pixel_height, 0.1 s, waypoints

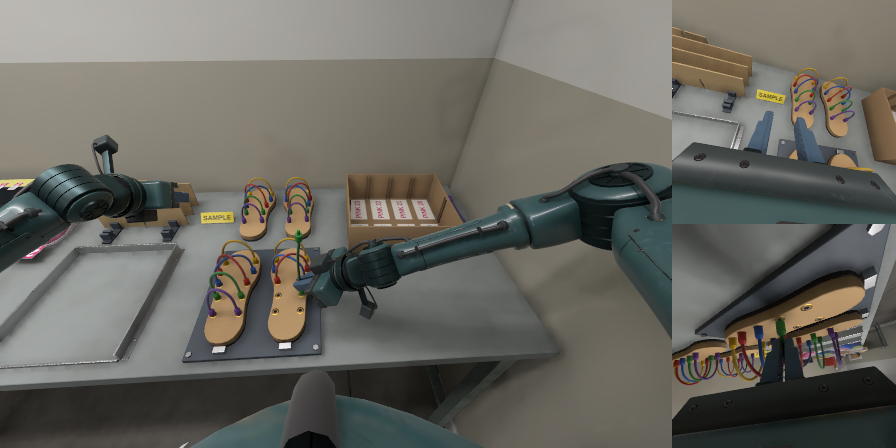R -75 466 340, -71 64 30, -38 1 -92, 5. L -344 324 455, 2 60 80, 100 -5 2, 31. Base. Camera 540, 0 66 75, 100 0 0

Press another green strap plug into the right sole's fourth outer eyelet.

R301287055501500501496 L174197216501501500500 B499500500
